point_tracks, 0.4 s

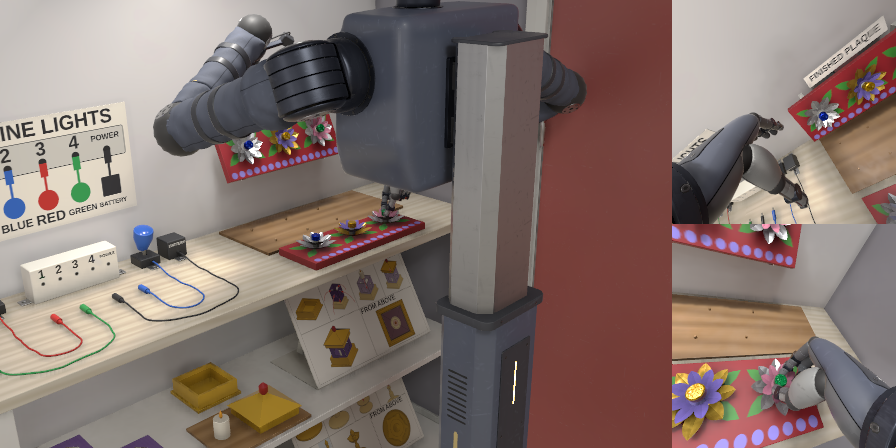R 124 -35 1908, -31 91 26, -21 -34 92, 7, tips 16 31 125, 15 61 126, 7 45 64, -10 43 57, -22 41 52. L -221 -232 1706, 2 94 35, 69 24 -69, 96, tips 15 12 123, 21 -106 124, 4 -106 125, -13 -107 122, -28 -104 102. Base. Camera 683, -2 -94 -35
0: (401.3, 163.5, 1.877)
1: (386.5, 210.4, 1.896)
2: (383.5, 207.0, 1.921)
3: (0.016, 0.031, 0.125)
4: (0.015, 0.061, 0.126)
5: (0.007, 0.045, 0.064)
6: (-0.010, 0.043, 0.057)
7: (-0.022, 0.041, 0.052)
10: (231.1, 63.3, 1.664)
11: (251.0, 121.9, 1.666)
12: (219.6, 114.4, 1.746)
13: (0.015, 0.012, 0.123)
14: (0.021, -0.106, 0.124)
15: (0.004, -0.106, 0.125)
16: (-0.013, -0.107, 0.122)
17: (-0.028, -0.104, 0.102)
base: (0.000, 0.000, 0.000)

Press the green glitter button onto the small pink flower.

0: (401.3, 163.9, 1.878)
1: (386.3, 210.5, 1.900)
2: (384.1, 207.9, 1.918)
3: (0.017, 0.051, 0.118)
4: (0.019, 0.041, 0.118)
5: (0.007, 0.045, 0.063)
6: (-0.010, 0.043, 0.056)
7: (-0.022, 0.042, 0.051)
10: (231.0, 63.4, 1.665)
11: (250.9, 122.0, 1.667)
12: (219.6, 114.5, 1.747)
